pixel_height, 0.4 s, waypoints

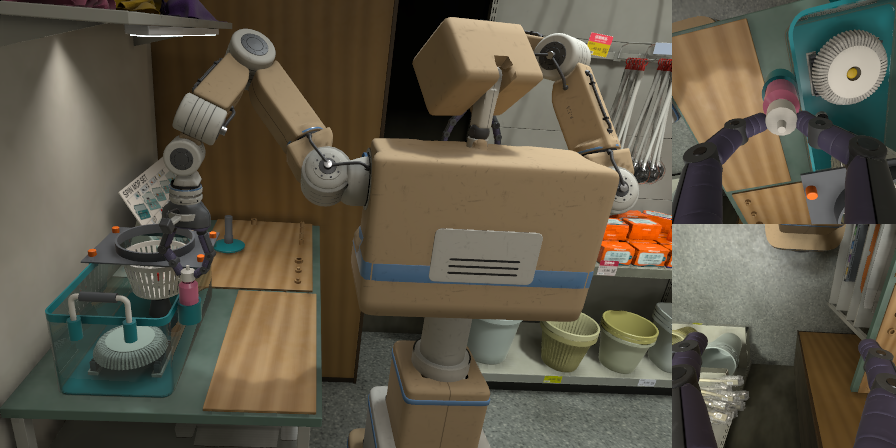R 379 238 1276, 0 100 0, -100 0 -5, 126, tips 0 -74 146, 0 74 147. L -263 457 857, -2 100 0, -99 -2 13, 19, tips 0 16 145, 0 -20 145. Base. Camera 711, 3 37 93, 100 -7 0

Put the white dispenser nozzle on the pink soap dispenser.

R470140473500500500500 L188270252498605500486t500474486i500540477 B500500500
